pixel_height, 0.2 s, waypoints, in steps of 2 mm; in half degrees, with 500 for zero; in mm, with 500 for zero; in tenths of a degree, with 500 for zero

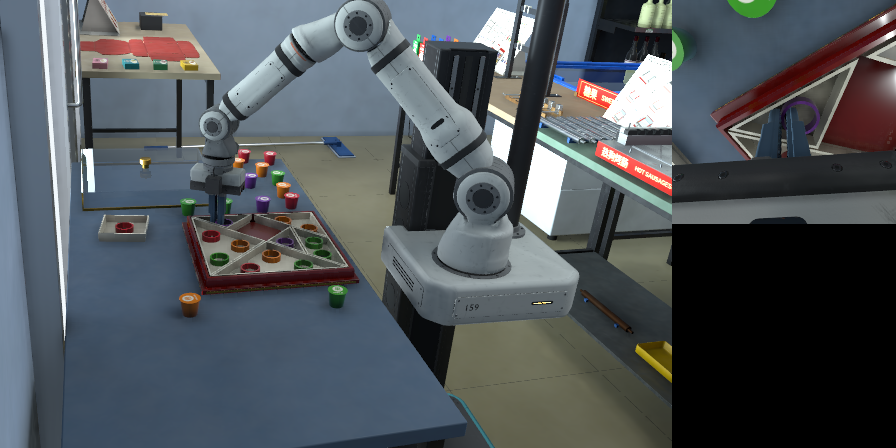R -206 666 1479, 0 100 0, 99 0 -13, 5. Base. Camera 1478, 4 40 91, 100 -9 0

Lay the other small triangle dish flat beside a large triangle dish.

R216219405500500500515 B500500500
